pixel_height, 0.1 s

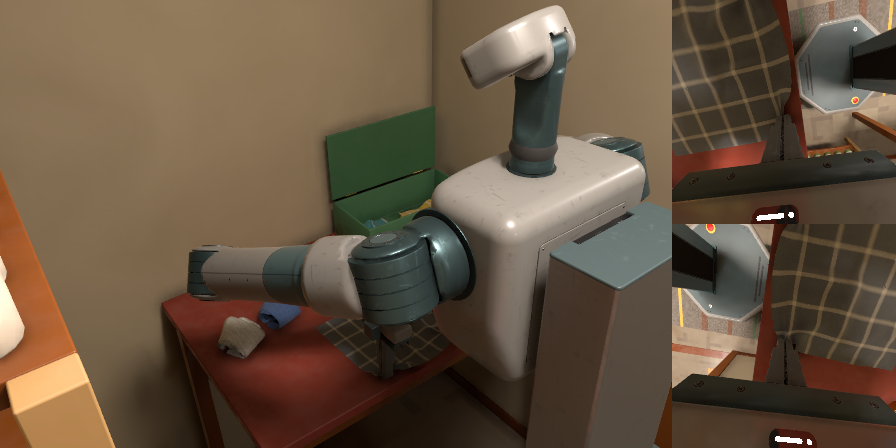R 217 966 1120, -2 100 2, -59 -2 80, 2. L 43 967 988, -2 100 2, 53 2 -85, 2. Base. Camera 980, -4 50 86, 100 7 0

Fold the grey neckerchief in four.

R452326017501500500508 L385370011500500500498 B500500500
